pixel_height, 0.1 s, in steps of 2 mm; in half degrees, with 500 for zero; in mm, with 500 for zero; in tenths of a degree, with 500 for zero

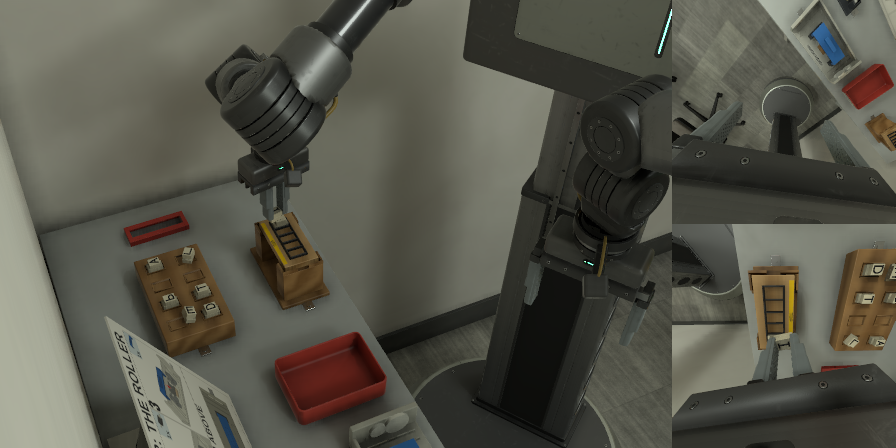R -88 982 1080, -1 100 0, -79 -1 -61, 18. L 305 785 683, 0 100 0, -85 0 53, 110. Base. Camera 1905, 1 68 73, 100 -2 0

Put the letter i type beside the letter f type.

R281206462500522499482 L578312560 B500500500
